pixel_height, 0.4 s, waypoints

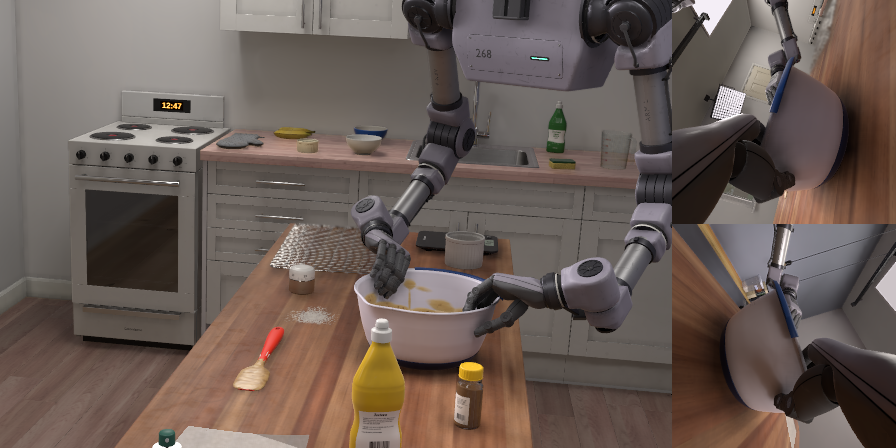R 117 601 1877, -27 71 -65, 59 -41 -69, 0, tips 15 42 123, 21 54 124, 5 56 125, -12 61 122, -32 64 109. L 276 601 1693, -68 71 -17, 59 40 -70, 0, tips 14 -38 124, 21 -51 124, 5 -52 125, -12 -56 122, -31 -60 109. Base. Camera 693, 1 24 97, 100 -4 0

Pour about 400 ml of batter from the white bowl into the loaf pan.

R381286102500500500501t504529485i499485493m500493497r500495499l500498500 L475321102501500500500t504470485i499513494m500510495r500506497l500502500 B500500500
